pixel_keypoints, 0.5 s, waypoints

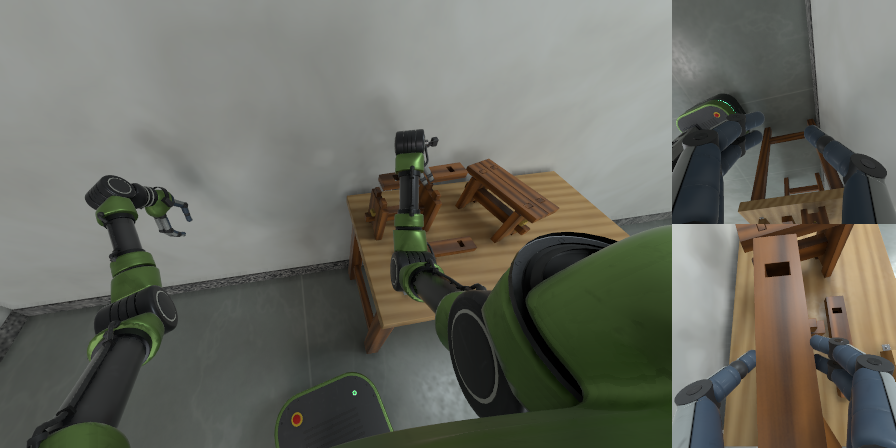R 313 -181 855, 56 41 72, 21 76 -61, 53, tips 0 -34 145, 12 35 146, -12 35 146. L -524 4 816, 15 60 78, 14 -80 59, 44, tips 0 31 146, 12 -29 147, -12 -31 147. Base. Camera 1577, 0 -63 -78

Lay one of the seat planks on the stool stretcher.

R574393498582417493589432504t500527492i500478495m500477495 L322465499353488503342514495t500500500i500500500m500500500 B529549500
